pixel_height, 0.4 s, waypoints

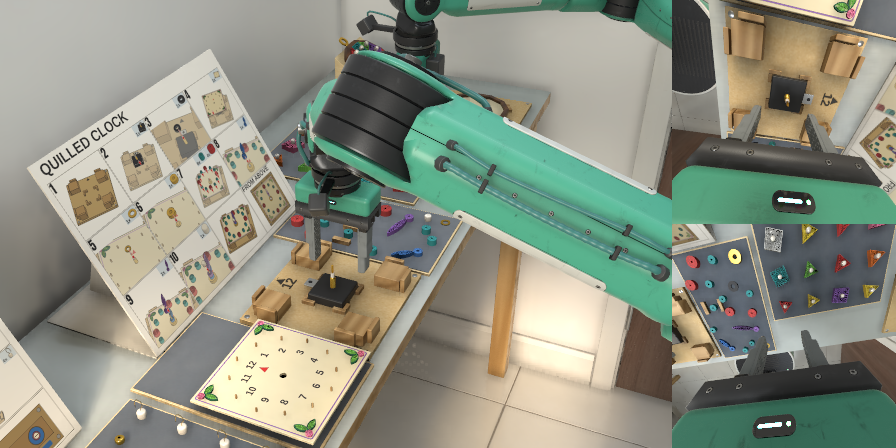R 112 617 1243, 0 100 0, 43 0 90, 50. L -14 703 977, -1 100 0, -90 0 43, 66. Base. Camera 768, -1 55 83, 100 3 0

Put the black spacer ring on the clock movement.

R413117152 L345256100508500517500 B500500500
